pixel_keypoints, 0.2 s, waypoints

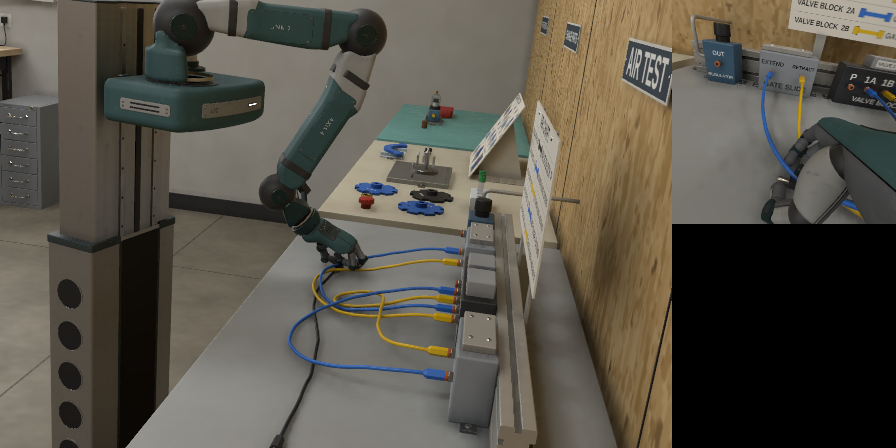R 17 93 1738, 13 70 70, 90 20 -38, 14, tips 17 27 107, 17 67 108, 6 43 73. Base. Camera 582, 9 -96 -28

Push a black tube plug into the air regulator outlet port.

R493509496494564496506568497t500500500i499500500m500501502 B500500500
